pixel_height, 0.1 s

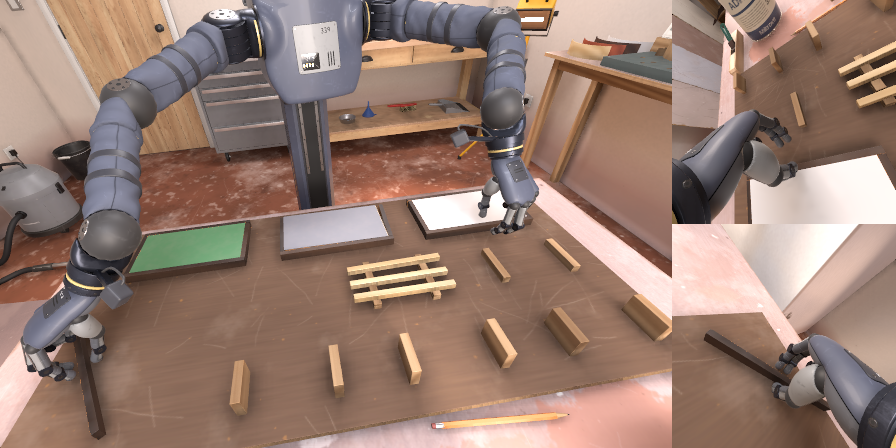R -434 448 239, -11 99 -9, -75 -14 -64, 20, tips 15 29 124, 24 64 126, 6 64 125, -10 40 66, -21 39 60. L 303 420 507, -8 98 19, -38 -21 90, 31, tips 15 -24 124, 24 -70 126, 6 -70 125, -10 -40 66, -22 -39 60. Base. Camera 482, -4 63 78, 100 6 0

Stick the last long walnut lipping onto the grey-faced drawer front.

R081362033500500500492t500503500i500494500m500495500r500500500l499500500 L490219063500500500499t500499500i500500500m499500500r500500500l500500499 B500500500
